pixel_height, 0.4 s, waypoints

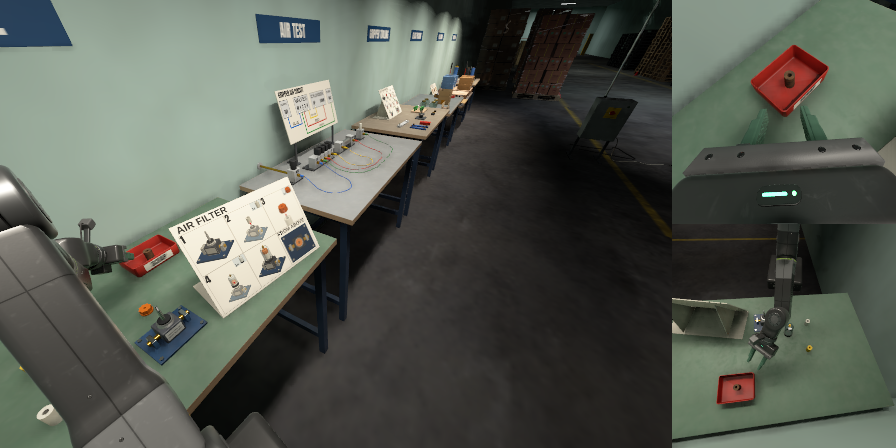R -671 553 585, -23 69 69, 95 0 32, 46. Base. Camera 677, 0 58 81, 100 0 0

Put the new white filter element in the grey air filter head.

R088292142502481501524 B500500500
